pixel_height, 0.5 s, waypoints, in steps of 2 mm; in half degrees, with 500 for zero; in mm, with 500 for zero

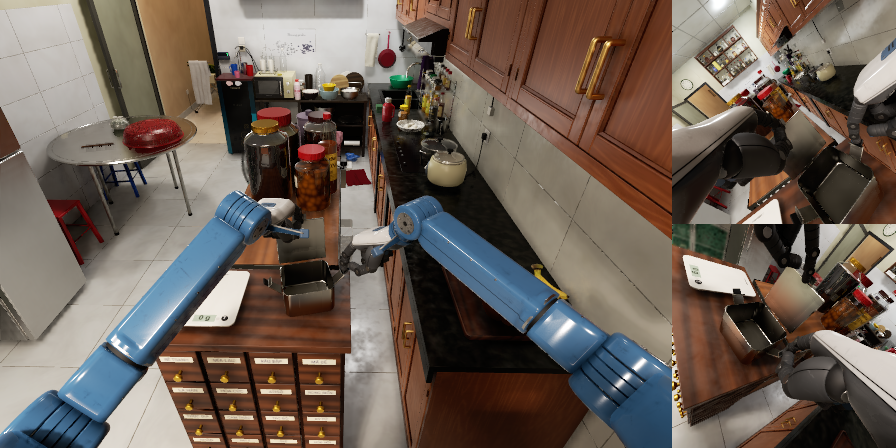R 91 676 746, 2 100 -3, -60 4 80, 0, tips 46 111 134, 41 156 172, 7 57 91, -14 54 83, -31 53 77. L -129 581 772, 4 96 26, -12 27 -96, 0, tips 46 -111 134, 41 -157 172, 8 -57 91, -14 -53 83, -32 -53 77. Camera 1928, 0 55 83, 100 0 0

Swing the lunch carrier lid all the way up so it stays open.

R369279626t500500500i500500500m500500500r500499501l500500500 L285242673500500500500t501499500i500501500m500500500r500500500l500500500
